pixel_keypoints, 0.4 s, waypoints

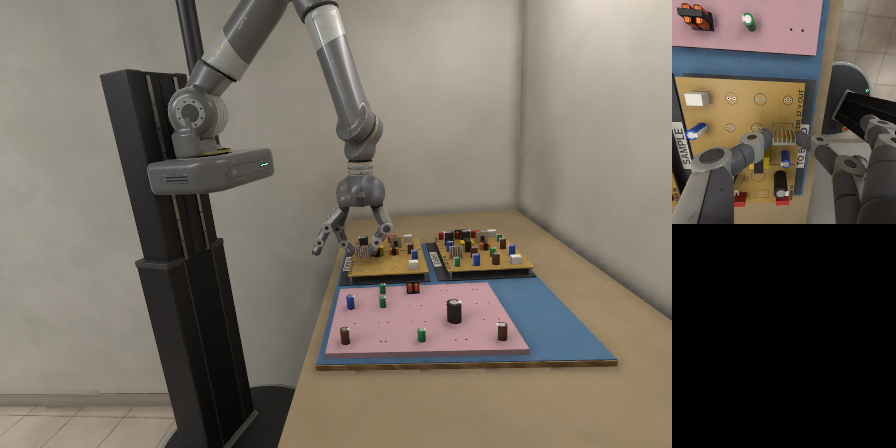R 62 53 936, 3 96 27, -99 0 12, 26, tips 0 -26 176, 30 105 171, 0 23 178, -30 105 171. Base. Camera 381, -10 -96 -26

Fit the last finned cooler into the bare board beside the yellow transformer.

R524462501531533502518533500t500503499i500500500m500494498r500500500 B500500500
